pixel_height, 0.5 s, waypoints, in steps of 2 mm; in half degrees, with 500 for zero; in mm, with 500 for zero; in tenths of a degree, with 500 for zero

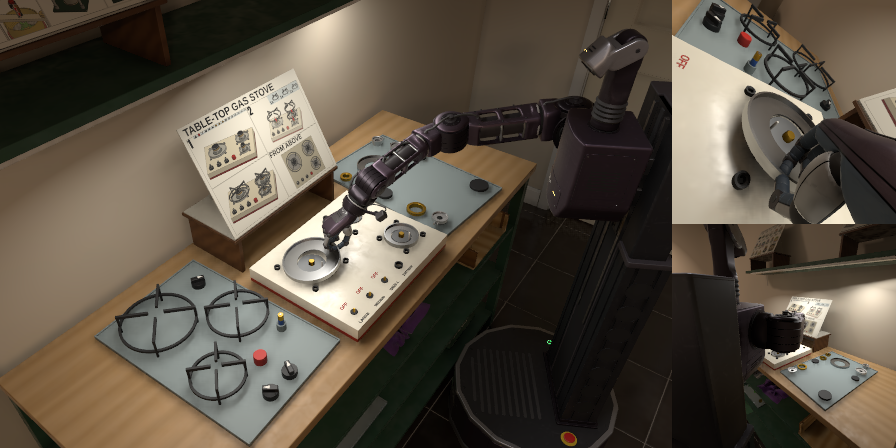R 1 999 1110, 0 100 1, -92 0 -39, 0, tips 14 33 90, 16 44 92, 6 38 52, -8 36 47, -18 35 43. Base. Camera 1873, 0 64 77, 100 0 0

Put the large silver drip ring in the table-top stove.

R336254427500500500500t503515490i504483486m500500500r500500499l500500500 B500500500
